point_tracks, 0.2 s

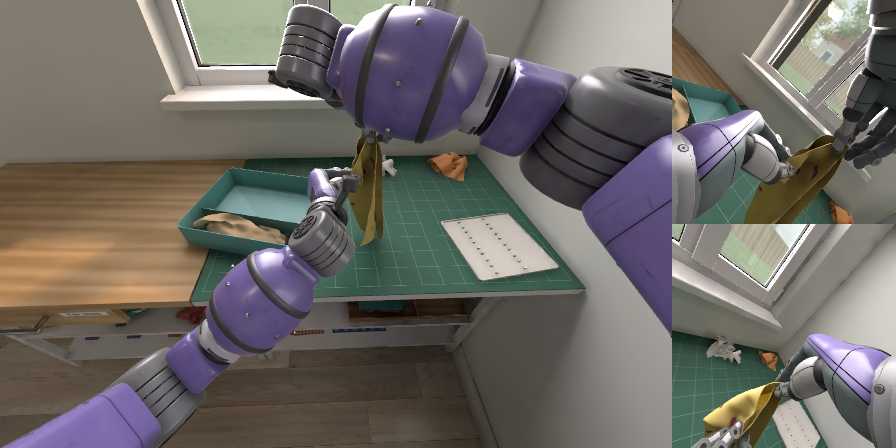R 70 -168 484, 25 53 81, 59 -75 31, 0, tips 15 40 126, 21 54 127, 3 52 126, -13 47 121. L 32 -98 522, 64 -32 69, 74 47 -47, 0, tips 16 -36 125, 22 -50 126, 6 -48 126, -13 -47 122. Base. Head 2 45. Camera 515, 0 -71 -71
0: (361.8, 69.7, 0.386)
1: (369.1, 137.6, 0.481)
2: (374.9, 130.8, 0.487)
3: (0.015, 0.040, 0.126)
4: (0.021, 0.054, 0.127)
5: (0.003, 0.052, 0.126)
6: (-0.013, 0.047, 0.121)
10: (308.5, 188.7, 0.439)
11: (354.4, 177.0, 0.517)
12: (346.9, 173.3, 0.527)
13: (0.016, -0.036, 0.125)
14: (0.022, -0.050, 0.126)
15: (0.006, -0.048, 0.126)
16: (-0.013, -0.047, 0.122)
base: (0.000, 0.000, 0.000)
head: (0.036, 0.784)

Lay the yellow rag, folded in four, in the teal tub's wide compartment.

0: (361.8, 69.6, 0.386)
1: (369.1, 137.5, 0.481)
2: (374.9, 130.8, 0.487)
3: (0.017, 0.062, 0.118)
4: (0.020, 0.040, 0.121)
5: (0.005, 0.046, 0.123)
6: (-0.013, 0.048, 0.122)
10: (308.5, 188.8, 0.439)
11: (354.5, 177.1, 0.517)
12: (346.8, 173.3, 0.527)
13: (0.019, -0.071, 0.107)
14: (0.019, -0.028, 0.115)
15: (0.005, -0.036, 0.120)
head: (0.034, 0.784)
